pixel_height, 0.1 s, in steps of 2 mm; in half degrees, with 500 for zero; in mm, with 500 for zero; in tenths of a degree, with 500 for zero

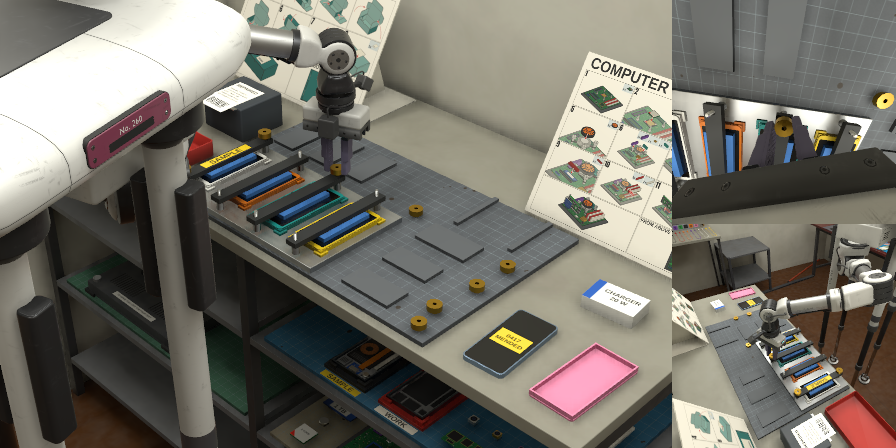R -13 1008 1761, 0 100 1, 91 0 -41, 23. Base. Camera 1929, -1 54 84, 100 2 0

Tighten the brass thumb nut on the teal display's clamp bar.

R336164461500560501490 B500500500
